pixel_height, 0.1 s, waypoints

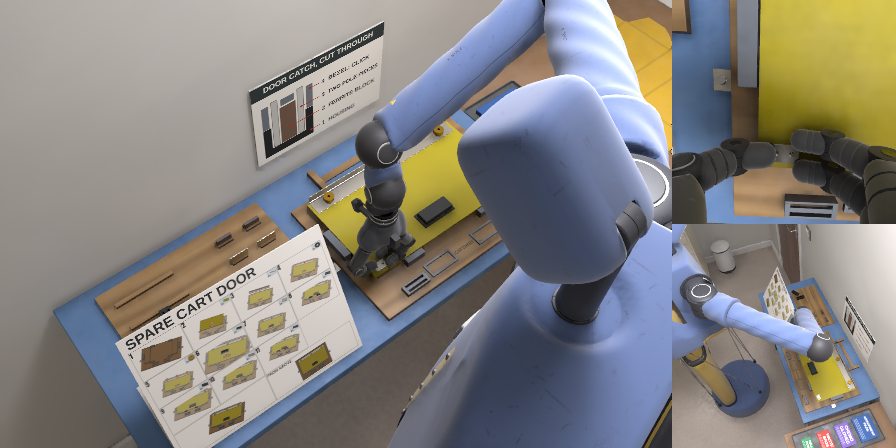R 100 1383 881, 0 100 0, 79 0 61, 14, tips 0 -19 155, 15 15 158, -15 19 156. Base. Camera 1402, 0 81 58, 100 -1 0

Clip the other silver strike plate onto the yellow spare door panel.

R378264017500500500486t500503501i500499499m500497502 B500500500
